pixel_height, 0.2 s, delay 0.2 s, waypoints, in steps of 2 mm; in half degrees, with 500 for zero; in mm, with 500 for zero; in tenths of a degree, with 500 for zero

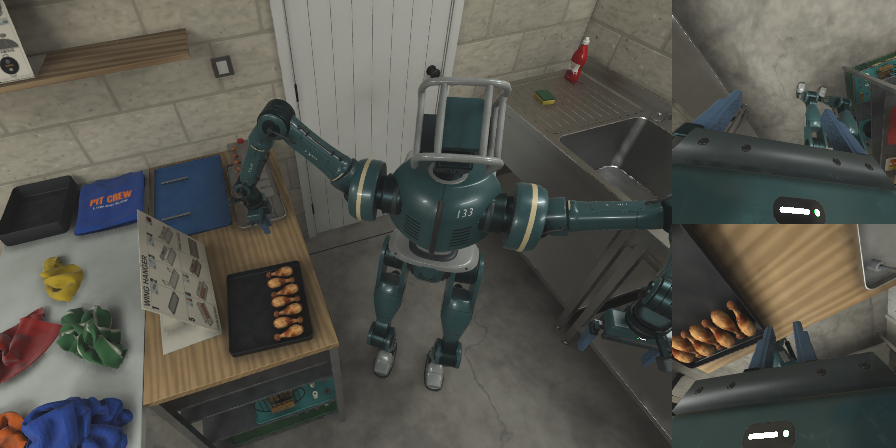R -306 1028 947, 16 99 0, 1 0 100, 26. L 546 827 363, 0 100 0, -95 0 31, 110. Base. Camera 1998, -4 73 68, 100 6 0

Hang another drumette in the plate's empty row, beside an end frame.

R269253475499500500501 L613351585500500500500 B500500500
